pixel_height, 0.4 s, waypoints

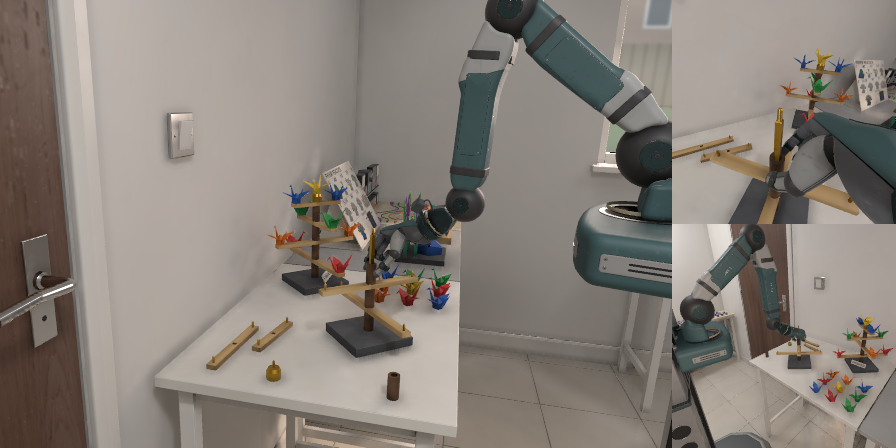R 90 343 1044, -54 81 -24, -42 -1 91, 15, tips 15 26 124, 15 69 125, 6 43 73. Base. Camera 506, 1 23 97, 100 -3 0

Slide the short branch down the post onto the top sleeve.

R376249194505501494501t500500500i500500500m500500500 B500500500
